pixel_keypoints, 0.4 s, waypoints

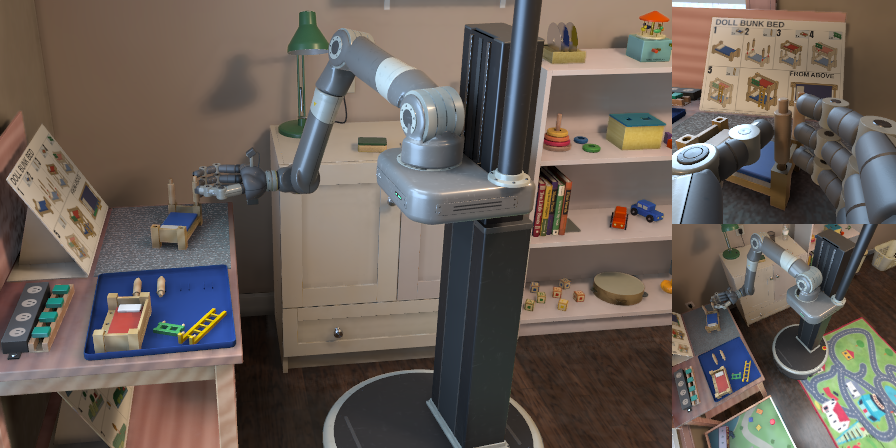R -366 -103 2157, -97 9 -21, -23 -41 88, 20, tips 0 -23 176, 30 20 178, 0 20 178, -30 21 178. Base. Camera 933, 1 -91 -42

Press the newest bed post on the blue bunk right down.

R406397487364422492363413495t500496500i500504500m500504500r500504500 B500500500
